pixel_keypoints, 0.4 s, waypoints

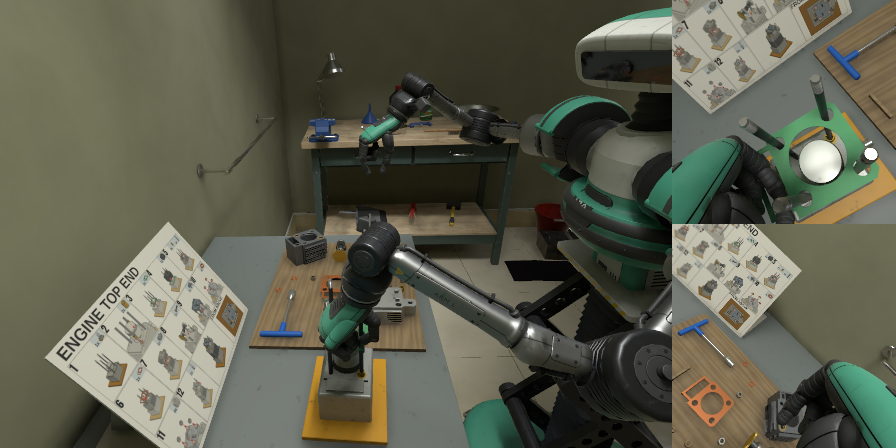R 101 -139 999, 3 90 44, -99 9 -11, 11, tips 15 29 124, 15 66 125, 6 44 74, -10 41 66, -21 39 60. L 43 205 650, 44 75 50, 90 -35 -27, 0, tips 17 -37 107, 19 -50 108, 6 -45 63, -10 -43 56, -22 -42 51. Base. Camera 646, -4 -90 -44

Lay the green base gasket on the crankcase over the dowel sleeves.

R539347500545417500531418500t500500500i500500500m500500500r500500499l499500499 L494636524530700522519704521t504477481i505520484m500500500r500500500l500500500 B500500500
